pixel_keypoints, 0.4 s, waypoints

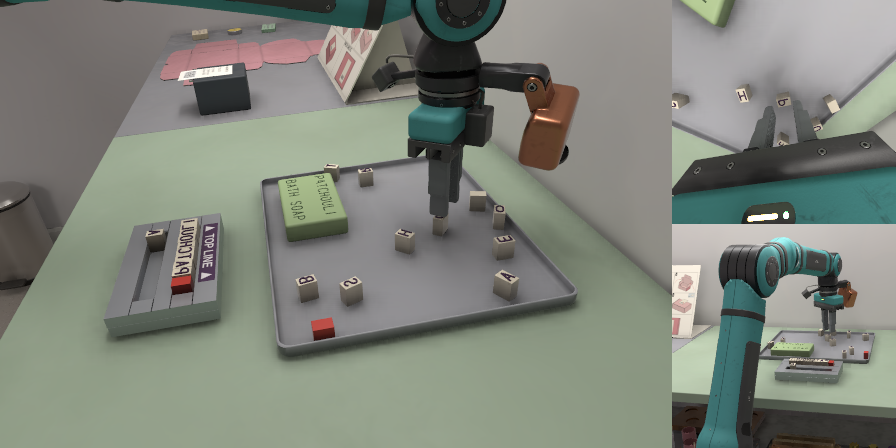R 129 -30 596, 8 85 52, 51 -49 71, 26. Camera 349, -8 -85 -52

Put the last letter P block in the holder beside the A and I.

R611343523600498521614471520
